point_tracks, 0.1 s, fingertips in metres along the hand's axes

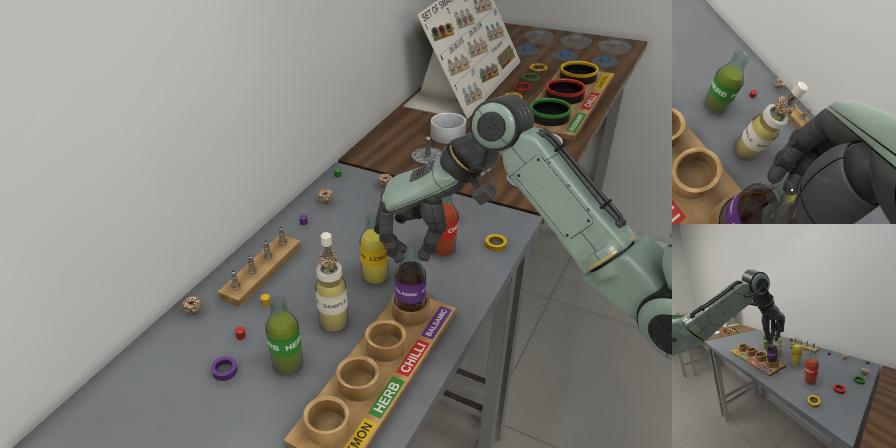R 120 42 1039, 6 80 59, -96 -11 25, 19, tips 19 35 149, 31 73 150, 8 73 150, -14 51 67. Base. Camera 810, -6 -80 -59
0: (409.9, 186.8, 0.968)
1: (421.3, 250.3, 1.034)
2: (397.3, 247.4, 1.044)
3 thumb: (0.019, 0.035, 0.149)
4 index: (0.031, 0.073, 0.150)
5 middle: (0.008, 0.073, 0.150)
6 ring: (-0.014, 0.051, 0.067)
base: (0.000, 0.000, 0.000)

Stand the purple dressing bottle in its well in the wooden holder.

0: (409.8, 187.4, 0.969)
1: (421.9, 250.8, 1.035)
2: (396.7, 247.8, 1.045)
3 thumb: (0.019, 0.033, 0.149)
4 index: (0.031, 0.074, 0.150)
5 middle: (0.008, 0.075, 0.150)
